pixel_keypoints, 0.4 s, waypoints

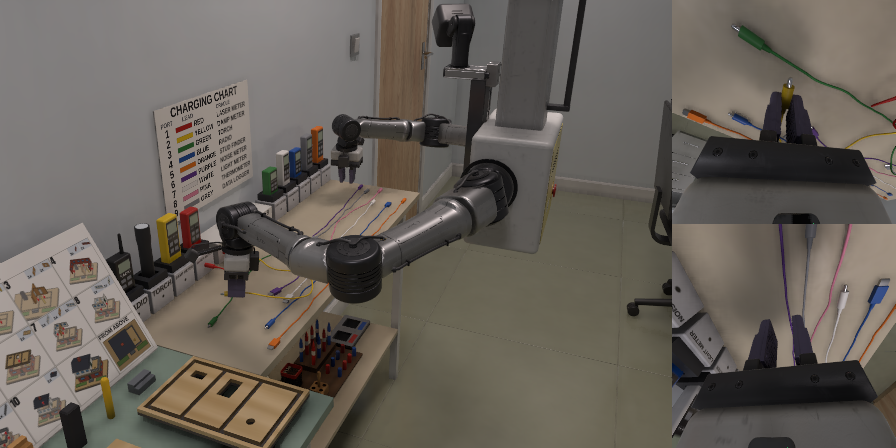R 37 -152 2024, 3 88 48, 96 11 -26, 22. L -227 150 1402, -8 91 40, -10 -40 91, 11. Base. Camera 768, 0 -91 -41

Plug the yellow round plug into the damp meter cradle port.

R510379500 L406538474405606471404613478 B500500469
